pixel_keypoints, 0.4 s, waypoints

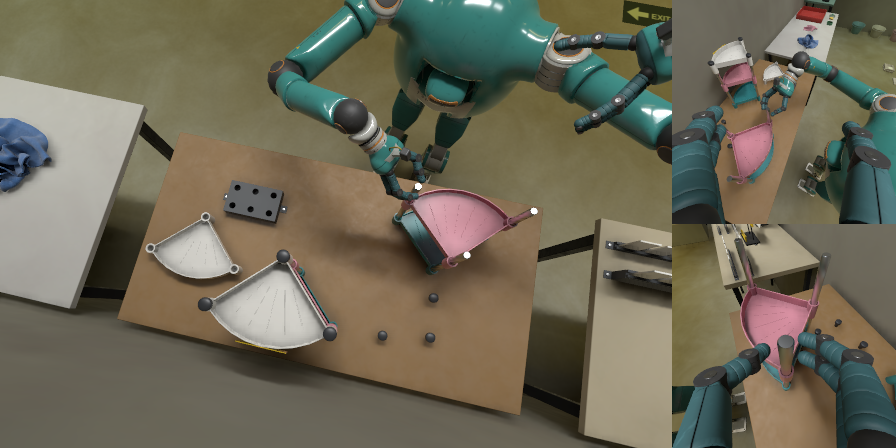R 187 -90 906, 67 57 48, -54 81 -20, 30, tips 0 -24 146, 12 23 147, -12 23 146. L 394 -232 633, -81 21 55, -10 -97 22, 126, tips 0 75 145, 12 -74 147, -12 -74 147. Base. Camera 1208, -1 -22 -98

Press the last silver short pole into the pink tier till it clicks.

R547393501582433500573453502t500505500i500494500m500496501 L828241501 B500500500
